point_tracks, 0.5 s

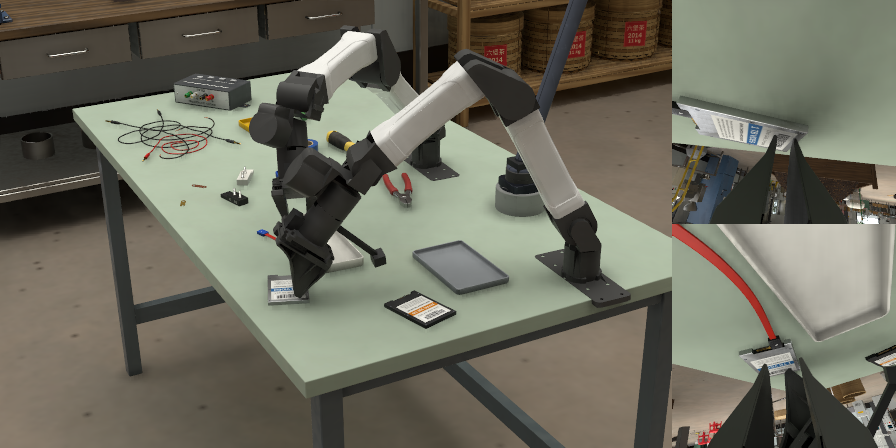R -64 20 1899, 8 98 -16, 100 -8 -1, 29. L -60 110 1797, -59 76 26, 15 42 -90, 14. Camera 860, -3 -91 -41
0: (294.0, 168.4, 1.918)
1: (285.3, 235.1, 1.899)
2: (312.6, 232.9, 1.898)
10: (341.4, 233.9, 1.766)
11: (300.5, 292.9, 1.782)
12: (298.1, 283.4, 1.812)

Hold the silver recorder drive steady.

0: (293.5, 174.3, 1.919)
1: (284.2, 240.9, 1.897)
2: (311.6, 239.1, 1.900)
10: (339.0, 232.2, 1.773)
11: (298.2, 290.8, 1.789)
12: (295.9, 281.4, 1.819)
